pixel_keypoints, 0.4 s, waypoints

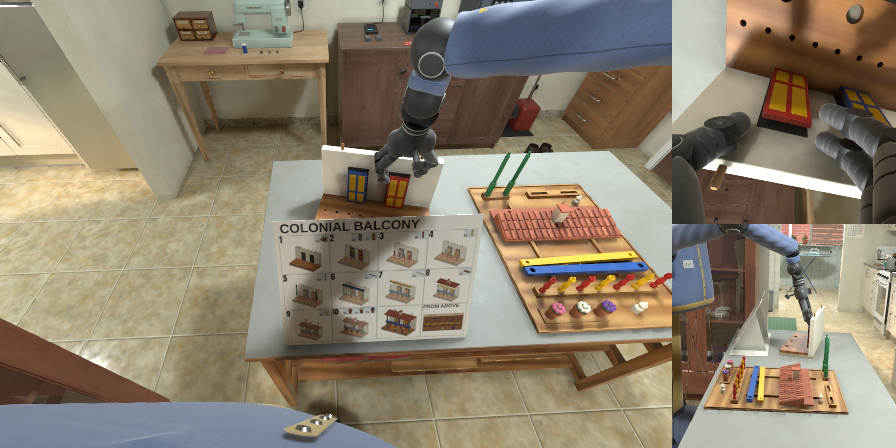R 181 -141 815, 5 39 92, -100 3 4, 66, tips 0 -45 177, 15 44 178, -15 44 178. Base. Camera 1482, 0 -65 -76

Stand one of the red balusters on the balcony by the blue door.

R577382494582422496555424494t500508500i500492500m500492500 B500500500
